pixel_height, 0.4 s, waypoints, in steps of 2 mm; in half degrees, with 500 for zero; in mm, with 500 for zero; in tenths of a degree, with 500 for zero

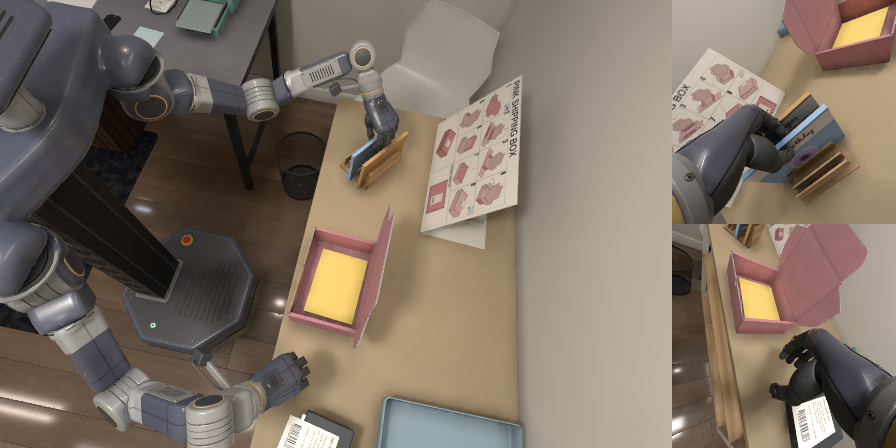R -59 837 38, 0 100 0, 81 0 59, 42, tips 15 19 124, 21 75 125, 4 76 125, -13 75 122, -28 78 110. L 172 849 657, 3 100 -5, -56 6 83, 5, tips 16 -36 124, 21 -57 125, 4 -55 125, -12 -52 122, -27 -53 109. Base. Camera 1753, 6 91 42, 100 -7 0

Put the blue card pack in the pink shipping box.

R278373458500500500501t500500501i500500500m500500500r500500500l500501500 L376130477499500499495t501480492i499512495m500506497r501504498l500501500 B500500500
